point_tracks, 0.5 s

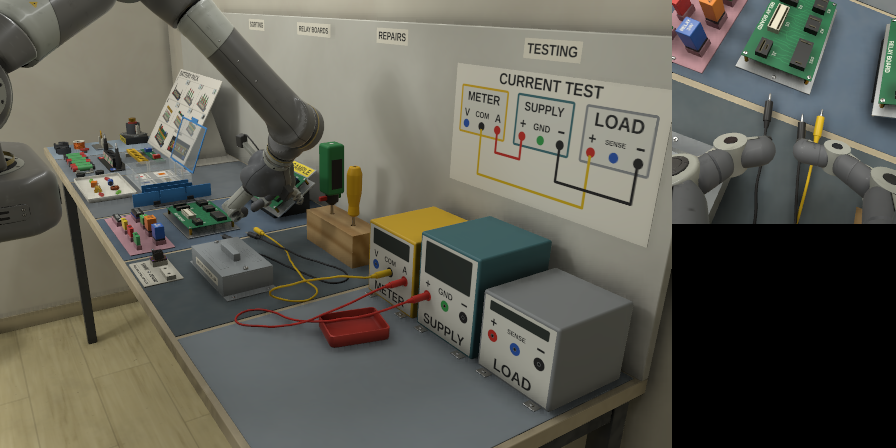R -190 -27 1311, -42 56 71, 66 -35 66, 15, tips 0 -20 158, 30 125 157, 0 18 160, -30 124 157. Base. Camera 509, 0 -94 -35
0: (265.9, 176.3, 1.225)
1: (241.1, 213.1, 1.299)
2: (253.2, 207.7, 1.322)
3: (0.000, -0.020, 0.158)
4: (0.030, 0.125, 0.157)
5: (0.000, 0.018, 0.160)
6: (-0.030, 0.124, 0.157)
base: (0.000, 0.000, 0.000)

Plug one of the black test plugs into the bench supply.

0: (282.4, 178.5, 1.255)
1: (252.5, 214.6, 1.320)
2: (262.8, 209.1, 1.346)
3: (0.000, -0.019, 0.158)
4: (0.030, 0.125, 0.156)
6: (-0.030, 0.125, 0.157)
